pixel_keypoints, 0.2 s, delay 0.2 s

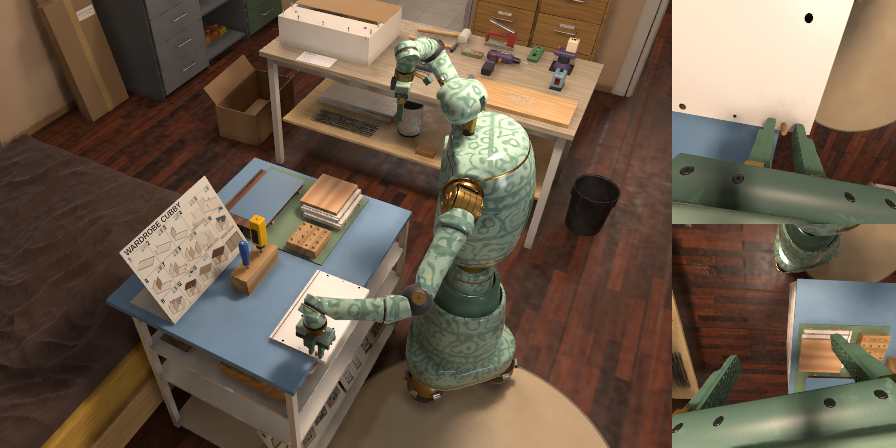R 234 -409 2098, 0 72 69, -22 67 -71, 110. L -60 391 1807, 0 73 68, 88 32 -35, 22. Base. Camera 1562, 0 -72 -69

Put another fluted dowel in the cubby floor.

R567281500 L478647494485687494474679494 B500500500
